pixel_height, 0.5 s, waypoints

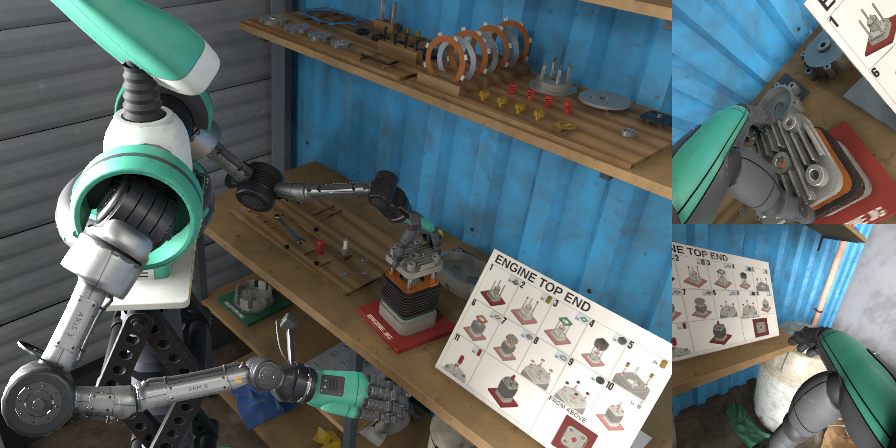R 98 872 824, 47 81 35, 88 -39 -27, 96, tips 15 -21 118, 21 115 119, 4 116 120, -12 116 116, -28 111 97. L 223 840 1239, -2 100 0, -88 -2 -47, 96, tips 15 9 124, 21 -106 123, 4 -105 125, -13 -104 122, -28 -102 104. Base. Camera 1038, 2 52 85, 100 -5 0

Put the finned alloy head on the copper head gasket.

R367400165500500500499t500500500i500500500m500500499r500500500l500502499 L414259192500500500489t500464502i499518504m501512501r500507501l500500500
